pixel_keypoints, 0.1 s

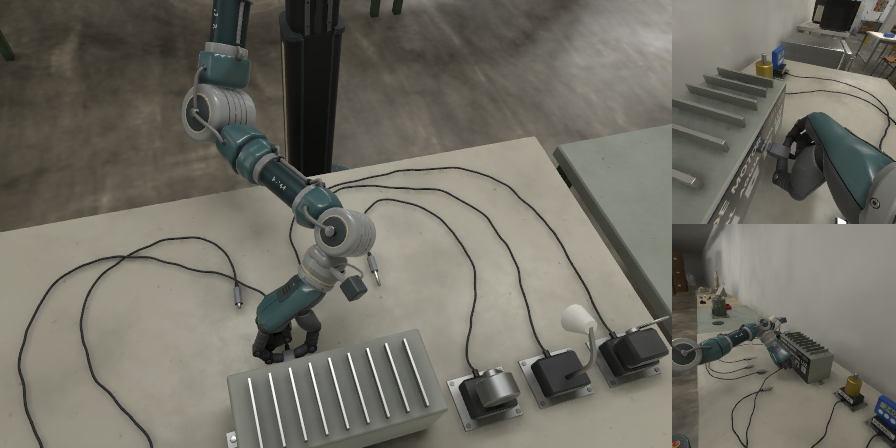R -73 210 774, 5 89 45, -96 16 -21, 6, tips 18 32 107, 18 61 108, 6 45 64, -10 43 57, -22 42 52. Base. Camera 807, 6 -54 -84

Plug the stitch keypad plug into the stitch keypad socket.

R444603515460707489447711491t504529481i507472478m500500500r500500499l500500499 B500500500
